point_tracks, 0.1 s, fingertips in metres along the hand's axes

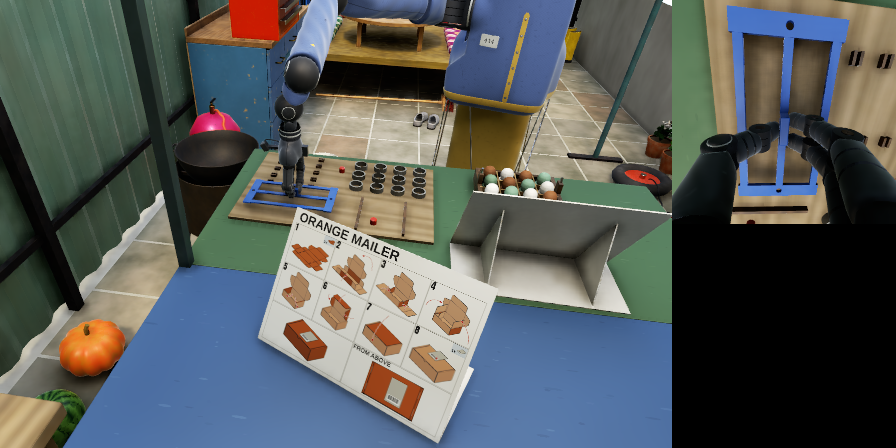R -131 -105 1375, -3 77 63, 16 -62 77, 5, tips 0 -15 176, 15 13 178, -15 13 178. Base. Camera 1604, 3 -81 -59
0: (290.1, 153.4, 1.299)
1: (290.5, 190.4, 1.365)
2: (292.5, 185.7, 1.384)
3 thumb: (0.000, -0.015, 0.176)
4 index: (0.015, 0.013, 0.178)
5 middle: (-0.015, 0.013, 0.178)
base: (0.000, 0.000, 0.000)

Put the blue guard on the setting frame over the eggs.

0: (293.4, 138.5, 1.273)
1: (293.9, 176.4, 1.341)
2: (295.4, 172.8, 1.356)
3 thumb: (0.000, 0.011, 0.163)
4 index: (0.015, -0.008, 0.169)
5 middle: (-0.015, -0.007, 0.169)
